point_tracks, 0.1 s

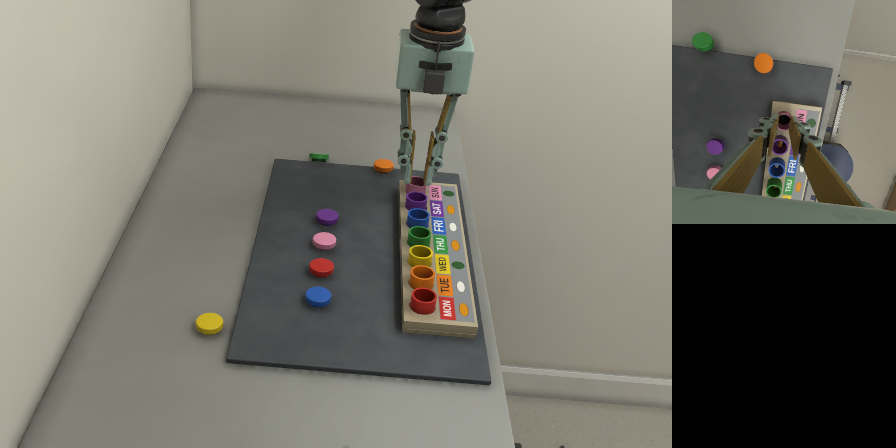R 147 -97 1454, -7 84 53, 100 8 -1, 23. Base. Camera 766, 7 -84 -54
0: (426.3, 105.9, 1.390)
1: (405.6, 167.0, 1.454)
2: (429.8, 169.1, 1.454)
base: (0.000, 0.000, 0.000)

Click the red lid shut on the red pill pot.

0: (424.4, 100.2, 1.377)
1: (395.3, 161.4, 1.442)
2: (436.2, 164.9, 1.441)
